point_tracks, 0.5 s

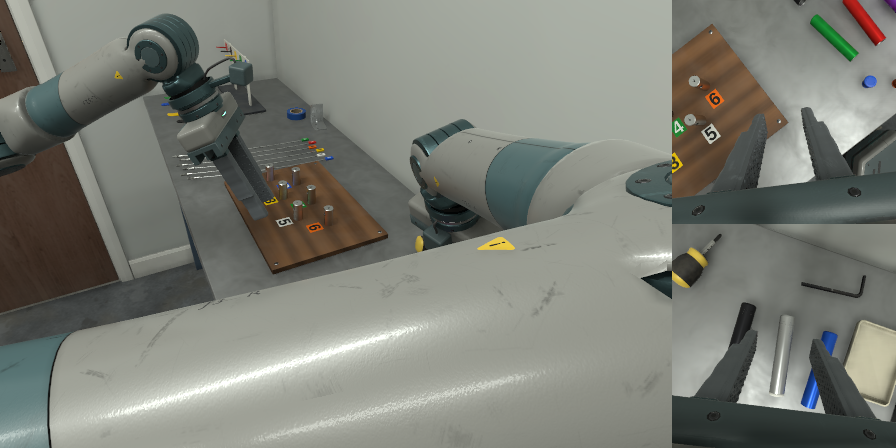R 196 90 659, 27 63 73, 59 48 -64, 60. L -121 -35 687, 40 75 53, -6 60 -80, 40. Camera 542, 1 -80 -60
0: (456.1, 234.0, 0.571)
1: (441.6, 267.0, 0.684)
2: (482.0, 296.4, 0.633)
10: (220.5, 138.1, 0.624)
11: (256.4, 212.1, 0.663)
12: (263.9, 191.6, 0.711)

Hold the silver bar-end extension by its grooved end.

0: (458.6, 253.0, 0.602)
1: (451.6, 287.4, 0.704)
2: (475.8, 305.8, 0.672)
10: (220.3, 137.7, 0.623)
11: (256.2, 211.8, 0.663)
12: (263.8, 191.4, 0.711)
